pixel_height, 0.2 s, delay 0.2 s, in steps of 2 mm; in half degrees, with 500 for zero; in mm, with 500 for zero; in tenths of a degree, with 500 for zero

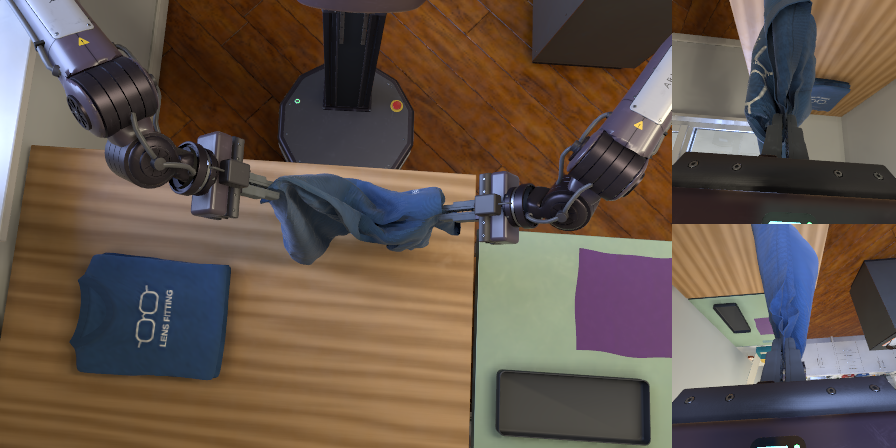R -94 748 159, 64 77 -4, 5 1 100, 3. L 201 867 145, -70 71 4, -5 0 -100, 4. Base. Camera 2074, 1 99 14, 100 -1 0

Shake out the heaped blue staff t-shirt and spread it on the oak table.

R269190663500500500497 L447212604500500501551 B500500500
